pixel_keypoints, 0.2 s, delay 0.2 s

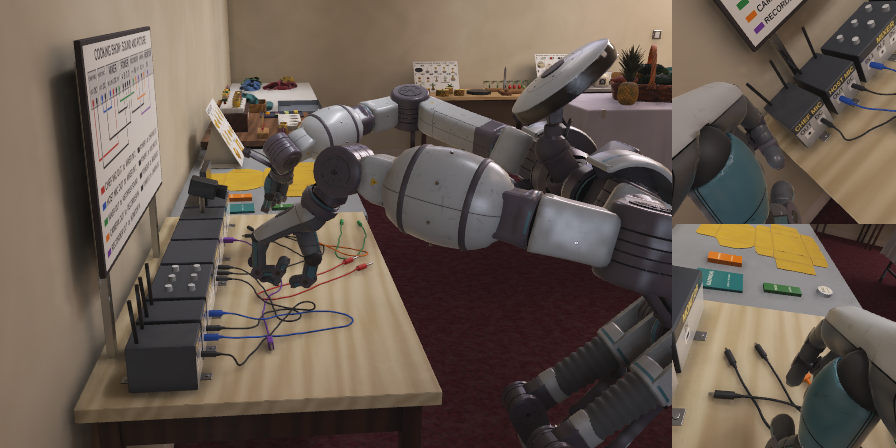R -197 -44 2104, -28 88 38, 26 -31 91, 19, tips 24 31 134, 25 86 135, 9 54 92. L -89 110 1216, 0 95 30, 96 9 -27, 5, tips 24 -40 133, 26 -77 135, 9 -54 92. Base. Camera 702, 0 -95 -30

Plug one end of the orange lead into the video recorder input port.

R467420530454476531463470533t500500500i500500500m500500499 L447494500455594500441592500t500500500i499500500m500499499 B500500500
